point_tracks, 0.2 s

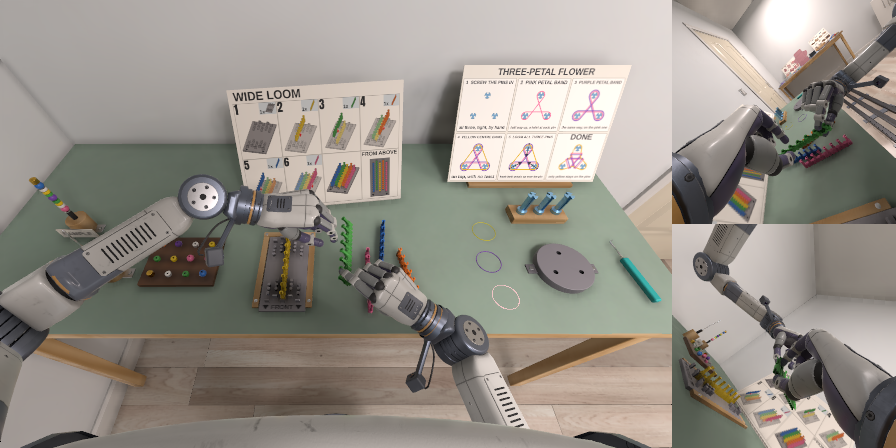R 26 101 566, -72 -34 61, -42 -49 -77, 6, tips 16 33 124, 15 65 126, 6 43 66, -10 41 59, -20 38 56. L -21 30 572, 50 47 73, -86 31 40, 6, tips 15 -32 124, 15 -62 126, 6 -44 74, -10 -40 66, -21 -40 59. Base. Head 0 53. Camera 633, 0 -61 -80
0: (403.3, 309.4, 0.493)
1: (351.4, 279.0, 0.576)
2: (346.0, 274.1, 0.556)
3: (0.016, 0.033, 0.124)
4: (0.015, 0.065, 0.126)
5: (0.006, 0.043, 0.066)
6: (-0.010, 0.041, 0.059)
7: (-0.020, 0.038, 0.056)
10: (284.6, 206.5, 0.485)
11: (318.4, 240.6, 0.577)
12: (329.9, 236.8, 0.567)
13: (0.015, -0.032, 0.124)
14: (0.015, -0.062, 0.126)
15: (0.006, -0.044, 0.074)
16: (-0.010, -0.040, 0.066)
17: (-0.021, -0.040, 0.059)
base: (0.000, 0.000, 0.000)
head: (0.000, 0.921)

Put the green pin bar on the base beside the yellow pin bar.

0: (397.3, 315.9, 0.493)
1: (342.9, 283.1, 0.567)
2: (339.4, 279.5, 0.551)
3: (0.016, 0.042, 0.121)
4: (0.016, 0.056, 0.124)
6: (-0.010, 0.041, 0.058)
10: (284.5, 206.4, 0.484)
11: (318.2, 240.4, 0.577)
12: (329.8, 236.5, 0.566)
